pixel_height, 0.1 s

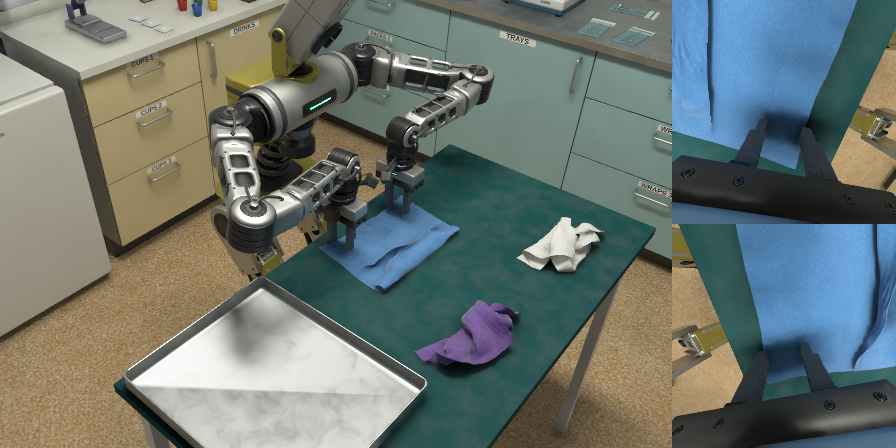R 19 979 1190, 0 100 -1, 76 0 -65, 41. L 161 980 1330, 1 100 0, -76 0 65, 41. Base. Camera 1003, 0 62 79, 100 -1 0

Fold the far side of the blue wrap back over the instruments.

R340241018 L397206018500499501500 B500500500
